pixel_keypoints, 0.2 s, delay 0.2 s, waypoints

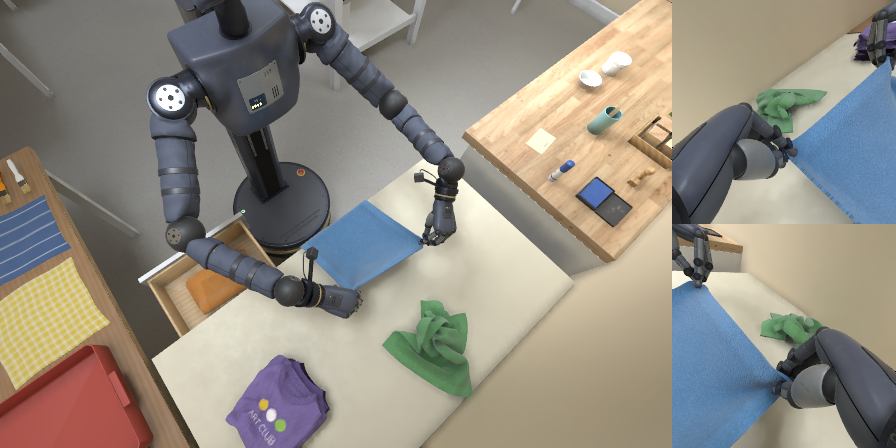R 49 198 917, 33 13 94, 90 25 -35, 0, tips 14 39 125, 21 53 126, 4 50 127, -12 47 122, -28 49 110. L 266 49 978, -33 61 72, -18 -79 59, 0, tips 13 -53 121, 23 -52 126, 3 -46 124, -13 -47 122, -28 -49 110. Base. Camera 1839, 2 -38 -92

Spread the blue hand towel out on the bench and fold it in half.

R509619503518611502524614502t505539479i498479491m501487493r500501500l500501500 L612495505588526507592538502t507475484i496522489m502507496r500500500l500499500 B500500500
